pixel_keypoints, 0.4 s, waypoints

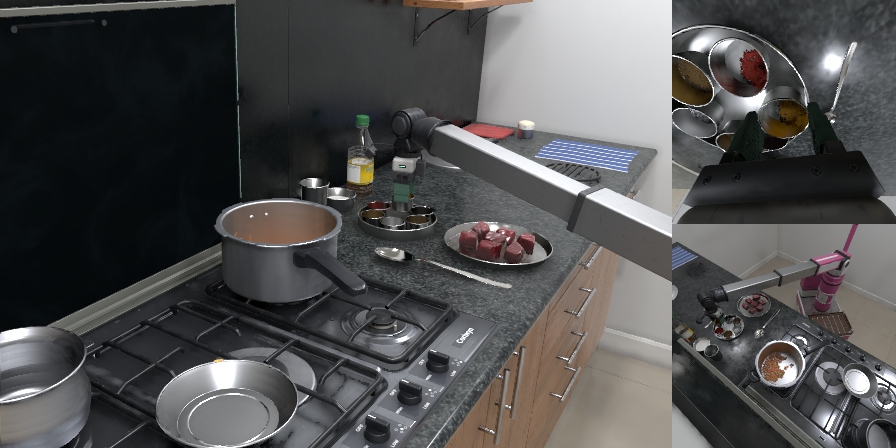R 176 -79 1688, -3 93 37, 30 -35 89, 55. Camera 622, 3 -93 -38

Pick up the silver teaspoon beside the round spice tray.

R569398504562473501569457507
